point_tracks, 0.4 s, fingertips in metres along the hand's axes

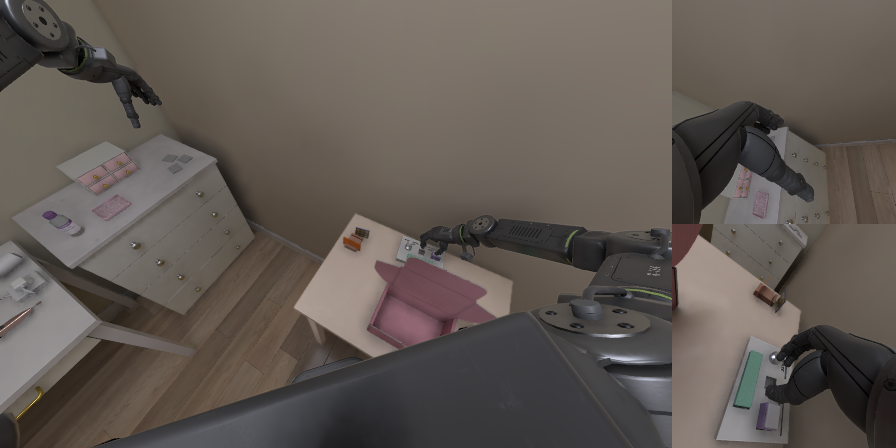R 327 86 776, -2 62 78, -75 -52 40, 34, tips 13 16 105, 20 62 105, 6 62 105, -8 34 56, -18 33 50. L -429 -255 507, 0 59 81, 4 81 -59, 81, tips 13 10 103, 18 -89 104, 3 -90 105, -11 -90 102, -24 -88 86. Base. Head -15 54. Camera 1560, 0 -59 -81
0: (443.0, 226.7, 0.683)
1: (436.6, 252.3, 0.765)
2: (422.4, 243.5, 0.787)
3 thumb: (0.013, 0.016, 0.105)
4 index: (0.020, 0.062, 0.105)
5 middle: (0.006, 0.062, 0.105)
6 ring: (-0.008, 0.034, 0.056)
7 little: (-0.018, 0.033, 0.050)
10: (100.2, 45.2, 0.409)
11: (134.6, 122.6, 0.477)
12: (154.9, 99.6, 0.536)
13 thumb: (0.013, 0.010, 0.103)
14 index: (0.018, -0.089, 0.104)
15 middle: (0.003, -0.090, 0.105)
16 ring: (-0.011, -0.090, 0.102)
17 little: (-0.024, -0.088, 0.086)
base: (0.000, 0.000, 0.000)
head: (-0.262, 0.942)

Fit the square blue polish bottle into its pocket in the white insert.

0: (453.9, 238.8, 0.657)
1: (450.1, 261.2, 0.744)
2: (433.2, 256.4, 0.759)
3 thumb: (0.013, 0.015, 0.105)
6 ring: (-0.008, 0.034, 0.055)
10: (99.8, 45.2, 0.409)
11: (134.3, 122.7, 0.477)
12: (154.6, 99.7, 0.536)
